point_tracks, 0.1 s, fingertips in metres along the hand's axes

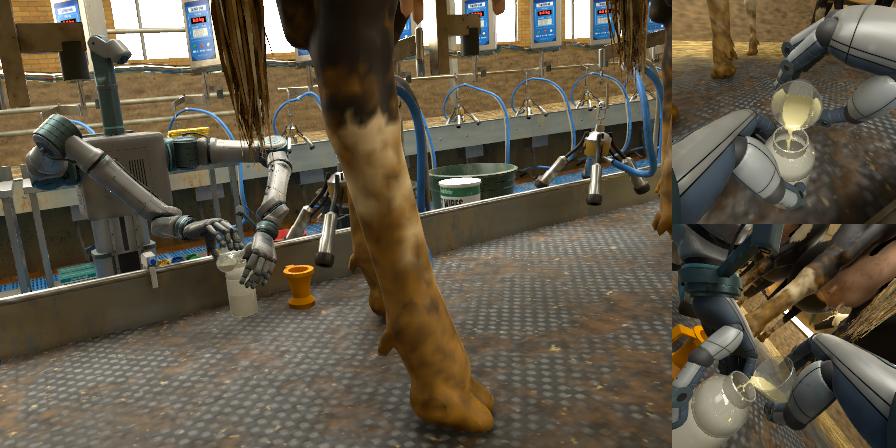R -263 73 1470, 58 76 -29, 65 -65 -39, 47, tips 15 14 122, 21 76 123, 4 76 123, -12 72 119, -27 72 108. L -247 139 1525, -51 85 -8, -39 -15 91, 66, tips 15 -7 122, 21 -90 123, 4 -87 123, -12 -83 120, -28 -100 99. Camera 664, -9 -97 -21
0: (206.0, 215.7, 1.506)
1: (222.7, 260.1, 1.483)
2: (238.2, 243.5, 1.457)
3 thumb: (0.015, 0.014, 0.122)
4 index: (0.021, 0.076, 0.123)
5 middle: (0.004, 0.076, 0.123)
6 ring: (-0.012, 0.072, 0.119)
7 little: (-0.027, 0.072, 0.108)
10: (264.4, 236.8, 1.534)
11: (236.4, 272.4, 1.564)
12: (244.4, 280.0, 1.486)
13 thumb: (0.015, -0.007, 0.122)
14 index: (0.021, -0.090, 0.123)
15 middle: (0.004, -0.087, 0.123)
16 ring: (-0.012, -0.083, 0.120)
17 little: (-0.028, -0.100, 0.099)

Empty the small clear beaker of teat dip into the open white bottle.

0: (206.8, 215.6, 1.508)
1: (224.6, 258.0, 1.480)
2: (236.8, 245.0, 1.461)
3 thumb: (0.014, 0.029, 0.119)
4 index: (0.021, 0.067, 0.122)
5 middle: (0.004, 0.070, 0.122)
6 ring: (-0.012, 0.071, 0.119)
10: (264.2, 237.3, 1.535)
11: (236.9, 273.5, 1.558)
12: (243.5, 279.9, 1.493)
13 thumb: (0.015, -0.021, 0.121)
14 index: (0.021, -0.084, 0.124)
15 middle: (0.004, -0.082, 0.123)
17 little: (-0.028, -0.100, 0.100)
